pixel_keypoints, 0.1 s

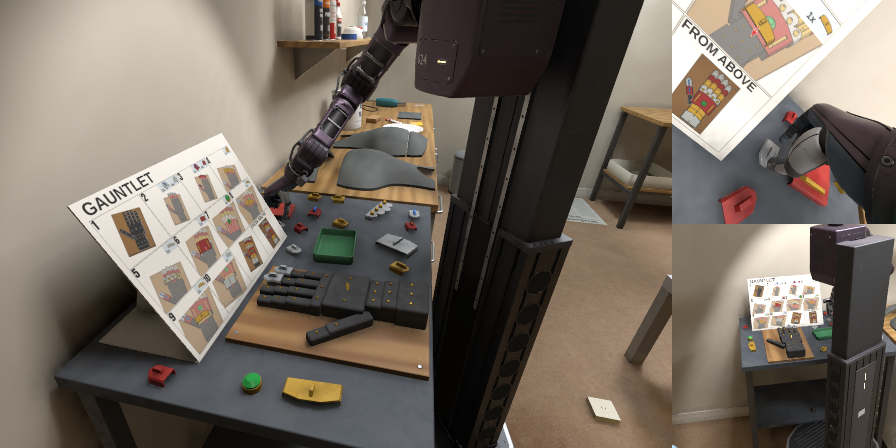R -158 -24 974, -2 88 47, -98 -10 14, 14, tips 13 21 105, 13 58 106, 6 37 62, -8 34 56, -18 33 50. Base. Camera 478, 2 -88 -47

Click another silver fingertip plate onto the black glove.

R438429506446492507437490505t500506500i500493500m500500500r500500500l500500500 B500500500
